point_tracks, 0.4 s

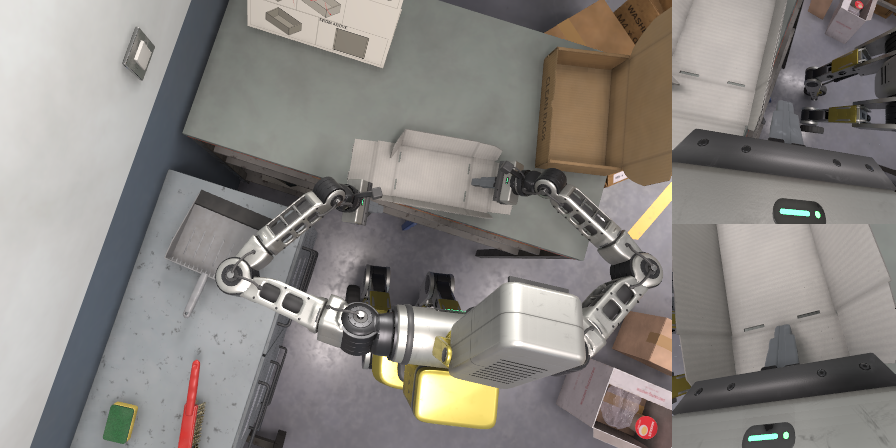R 404 -119 1255, -63 -8 77, 21 -98 6, 0. L 114 -41 1193, 62 16 76, -17 98 -7, 0. Base. Camera 1256, 1 -7 -100
0: (515.6, 182.0, 1.162)
1: (475.3, 184.9, 1.254)
2: (476.6, 178.1, 1.255)
10: (350.7, 199.4, 1.101)
11: (376.4, 211.7, 1.192)
12: (377.5, 204.5, 1.194)
base: (0.000, 0.000, 0.000)

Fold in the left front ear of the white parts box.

0: (513.0, 183.0, 1.178)
1: (473.9, 186.5, 1.272)
2: (475.1, 179.9, 1.273)
10: (350.0, 186.9, 1.143)
11: (374.8, 200.0, 1.234)
12: (376.0, 193.0, 1.235)
